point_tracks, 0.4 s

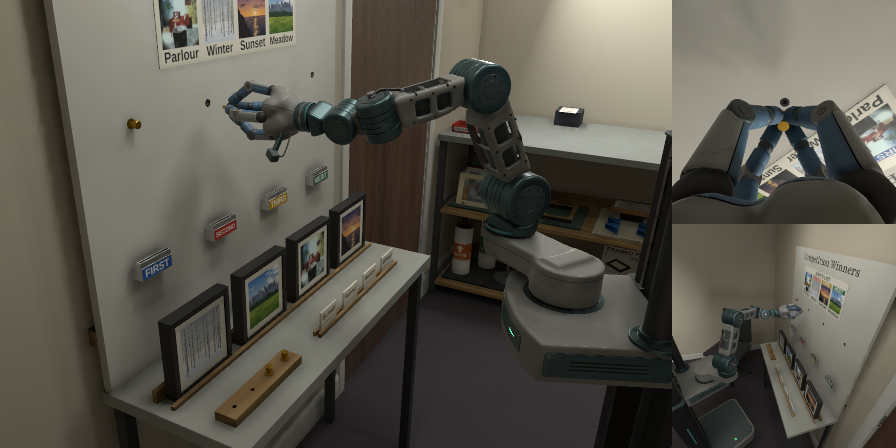R -210 -244 1318, -88 -18 44, 0 -93 -37, 11, tips 0 -14 157, 13 0 158, 0 15 157, -17 0 157. Camera 809, 1 -92 -38
0: (283.3, 113.4, 1.265)
1: (236.0, 115.0, 1.324)
2: (235.1, 100.5, 1.312)
3: (0.000, -0.014, 0.157)
4: (0.013, 0.000, 0.158)
5: (0.000, 0.015, 0.157)
6: (-0.017, 0.000, 0.157)

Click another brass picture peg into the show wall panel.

0: (270.2, 111.1, 1.281)
1: (223.7, 109.0, 1.337)
2: (223.2, 99.7, 1.329)
3: (0.000, -0.007, 0.154)
4: (0.001, 0.000, 0.151)
5: (0.000, 0.003, 0.151)
6: (-0.004, 0.000, 0.151)
